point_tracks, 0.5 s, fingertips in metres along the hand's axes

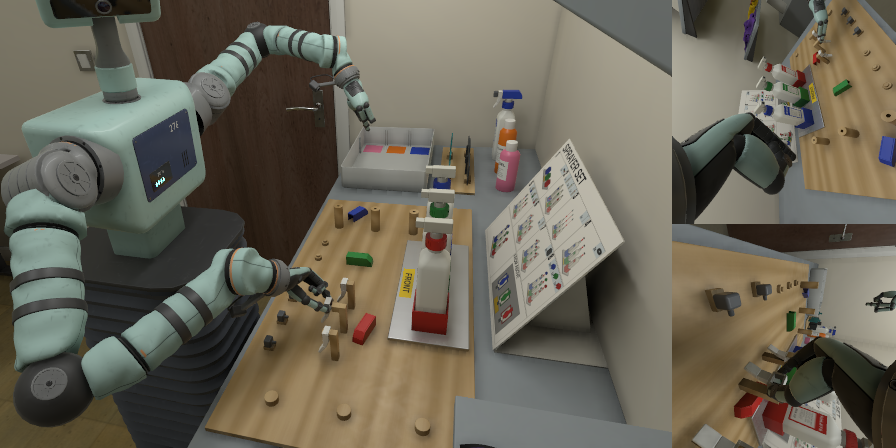R -19 152 849, 72 66 20, 25 -51 82, 7, tips 13 26 105, 13 54 105, 6 37 57. L 80 -245 1115, 37 72 59, -36 -47 81, 0, tips 18 -37 67, 14 -40 105, 5 -37 62. Base. Camera 647, -5 -85 -52
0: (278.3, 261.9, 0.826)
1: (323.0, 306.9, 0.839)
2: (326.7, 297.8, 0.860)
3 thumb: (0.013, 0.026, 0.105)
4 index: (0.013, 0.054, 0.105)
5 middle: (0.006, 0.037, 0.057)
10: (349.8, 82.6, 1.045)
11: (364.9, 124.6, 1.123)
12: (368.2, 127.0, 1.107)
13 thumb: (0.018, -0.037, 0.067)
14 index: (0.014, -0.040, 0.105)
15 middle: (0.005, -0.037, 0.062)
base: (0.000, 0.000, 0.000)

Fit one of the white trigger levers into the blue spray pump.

0: (287.1, 218.1, 0.855)
1: (330.7, 261.1, 0.871)
2: (333.1, 255.2, 0.888)
3 thumb: (0.013, 0.035, 0.103)
4 index: (0.014, 0.046, 0.103)
5 middle: (0.006, 0.037, 0.054)
10: (349.9, 82.7, 1.045)
11: (364.9, 124.6, 1.123)
12: (368.2, 127.0, 1.107)
